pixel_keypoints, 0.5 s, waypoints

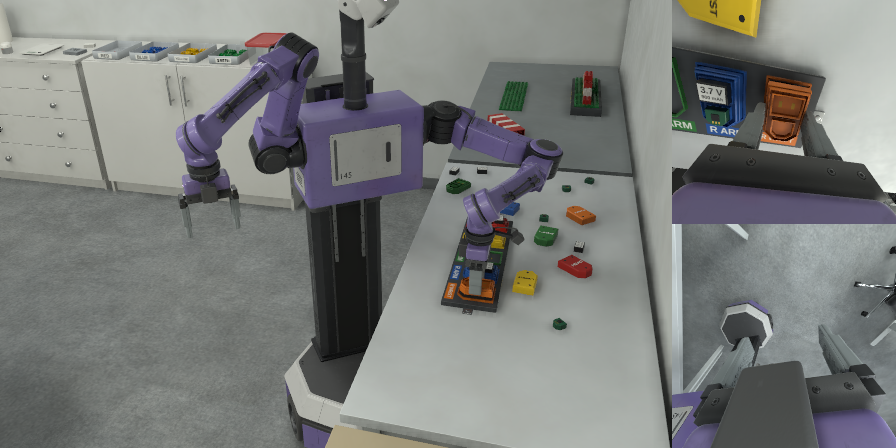R -270 4 1491, 5 87 48, -95 19 -24, 94. L 347 145 1671, 5 87 49, -30 48 -82, 51. Base. Camera 1778, -5 -87 -48

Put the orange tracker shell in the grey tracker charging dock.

R369428500 L640528503637600505640579500 B500500500
